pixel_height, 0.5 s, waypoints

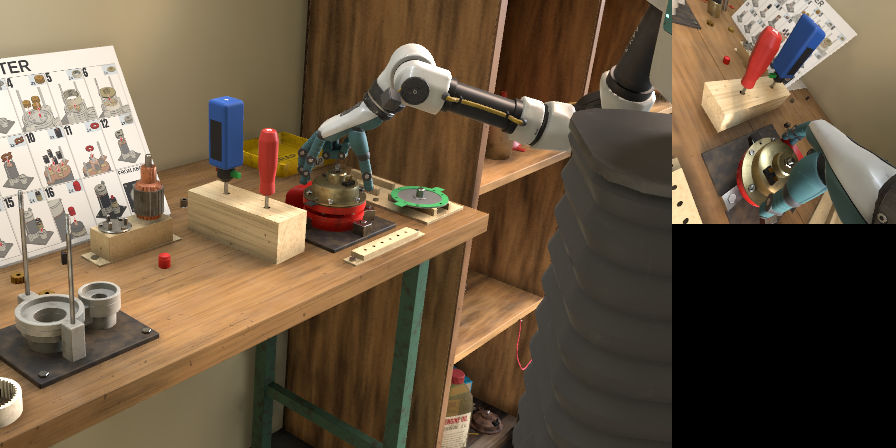R 37 476 1341, 0 100 0, -98 0 18, 94, tips 15 -8 124, 24 101 126, 6 101 125, -10 40 66, -21 39 60. Base. Camera 557, 3 38 92, 100 -7 0

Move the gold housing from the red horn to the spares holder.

R335183073501501500491t500505500i500496500m500495500r501501500l500500500 B500500500
